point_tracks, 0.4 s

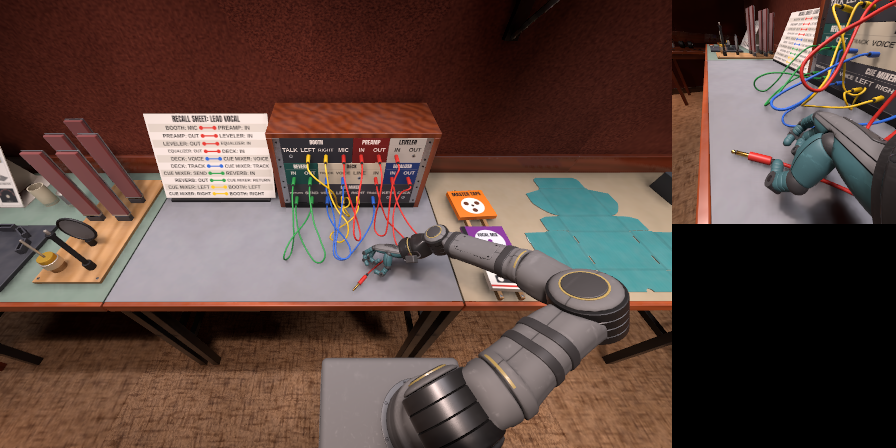R 101 136 782, -47 83 31, -65 -56 51, 13, tips 14 21 90, 14 57 91, 5 37 62. Base. Head 0 49. Camera 710, 0 -66 -75
0: (390.9, 236.1, 0.744)
1: (373.2, 272.7, 0.773)
2: (365.1, 265.3, 0.790)
3: (0.014, 0.021, 0.090)
4: (0.014, 0.057, 0.091)
5: (0.005, 0.037, 0.062)
base: (0.000, 0.000, 0.000)
head: (-0.001, 0.851)

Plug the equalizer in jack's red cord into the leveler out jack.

0: (385.5, 245.0, 0.750)
1: (367.2, 280.4, 0.779)
2: (359.5, 272.7, 0.797)
3: (0.014, 0.020, 0.090)
4: (0.014, 0.057, 0.092)
5: (0.005, 0.036, 0.061)
